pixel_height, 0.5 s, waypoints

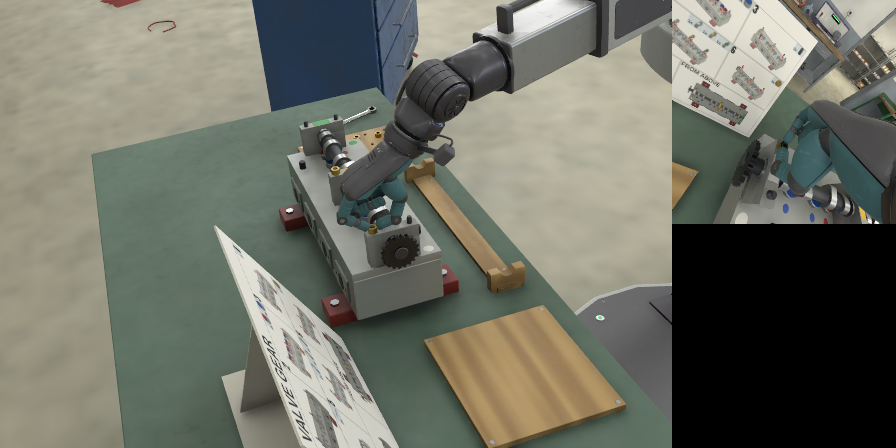R -26 703 1042, 0 100 0, -99 0 -16, 0, tips 18 36 104, 19 59 103, 7 32 73, -8 28 67, -16 31 57. Base. Camera 850, -6 55 83, 99 12 0

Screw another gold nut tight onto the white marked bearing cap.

R371230148500434499501t500496500i499504501m500501503r500501503l500500504 B500500500
